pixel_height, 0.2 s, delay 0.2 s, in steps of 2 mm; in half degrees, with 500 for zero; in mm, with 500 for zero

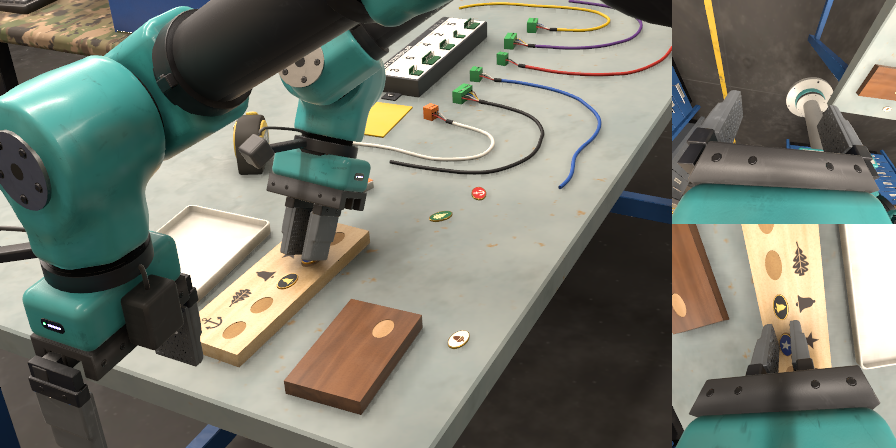R -87 593 942, -28 86 -42, -84 0 55, 17. L -182 448 547, 0 100 0, 50 0 87, 94. Camera 1452, -5 52 86, 100 9 0

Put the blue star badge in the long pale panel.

R304248428500500500515 L130387502
